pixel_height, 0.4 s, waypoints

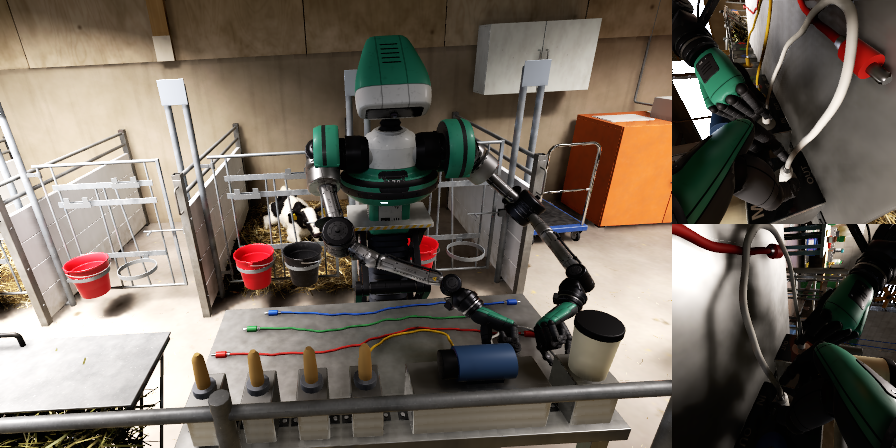R 380 721 746, 2 64 -76, 100 0 3, 14, tips 15 27 125, 15 67 125, 7 44 70, -10 41 64, -22 40 56. L 510 720 747, 2 64 -77, 100 -1 2, 12, tips 16 -27 124, 15 -67 126, 7 -42 71, -10 -40 64, -21 -39 58. Base. Camera 771, -2 41 91, 100 5 0

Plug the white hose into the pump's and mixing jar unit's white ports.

R505361050500500500493t500505500i500495500m499500504r500499502l501499503 L558358052500500500494t499495500i500505500m500499502r500500502l500500500 B500500500
